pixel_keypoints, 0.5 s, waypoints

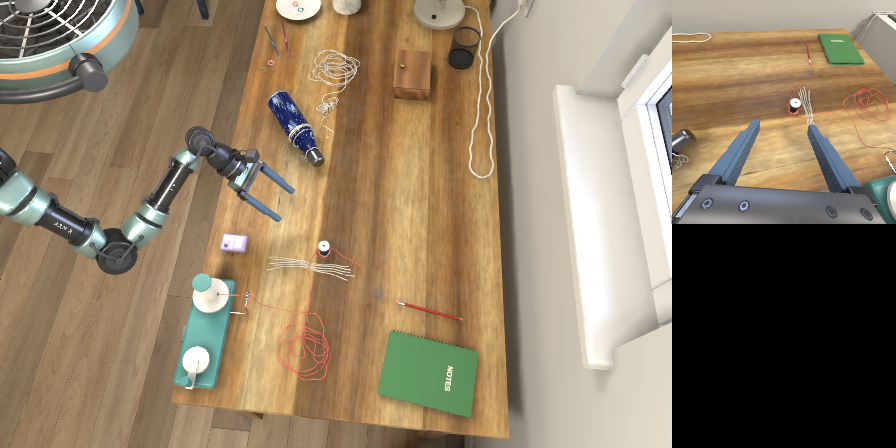R -128 -50 1215, 69 54 49, -36 84 -41, 70. Camera 1954, -1 -44 -90

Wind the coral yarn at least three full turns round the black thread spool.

done
